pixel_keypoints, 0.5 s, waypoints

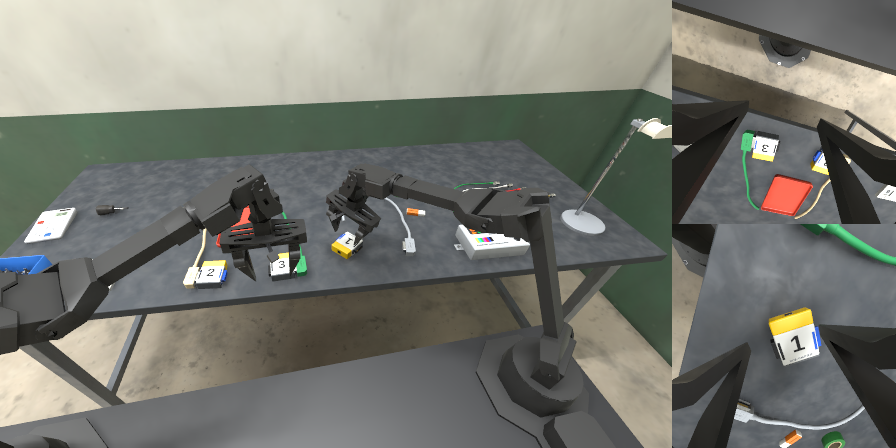R 30 28 840, -12 69 71, -75 -53 39, 66. L -127 95 603, 2 79 61, -98 13 -13, 66. Camera 665, 0 -75 -66

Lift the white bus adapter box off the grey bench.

R513472534518529532495505530 L425498500
